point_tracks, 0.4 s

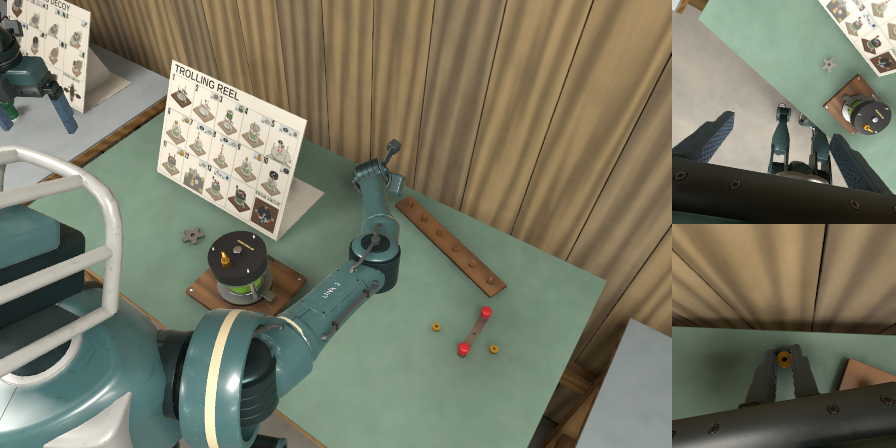R 128 -100 1350, 25 3 97, 94 25 -25, 17. L -517 -174 919, 3 65 76, 99 6 -10, 110. Base. Camera 990, -3 -64 -77
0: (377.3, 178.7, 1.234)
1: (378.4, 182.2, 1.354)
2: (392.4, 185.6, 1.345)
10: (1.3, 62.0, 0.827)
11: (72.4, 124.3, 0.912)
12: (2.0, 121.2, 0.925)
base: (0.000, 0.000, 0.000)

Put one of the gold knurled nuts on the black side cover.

0: (371.2, 154.1, 1.165)
1: (371.2, 169.6, 1.283)
2: (382.4, 168.6, 1.278)
10: (1.1, 61.9, 0.827)
11: (72.2, 124.2, 0.912)
12: (1.8, 121.1, 0.925)
